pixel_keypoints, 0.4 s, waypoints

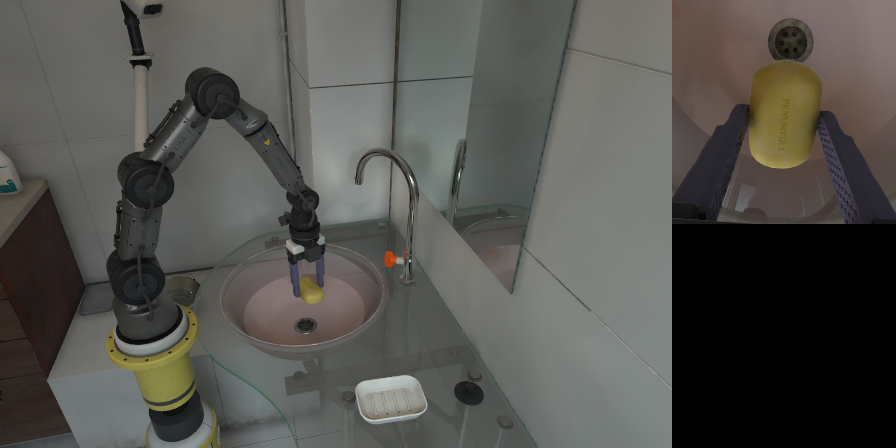R -66 151 1092, 2 86 50, 83 -29 47, 54. Camera 1516, -2 -86 -50

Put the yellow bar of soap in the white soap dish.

R482527417473607415493584427
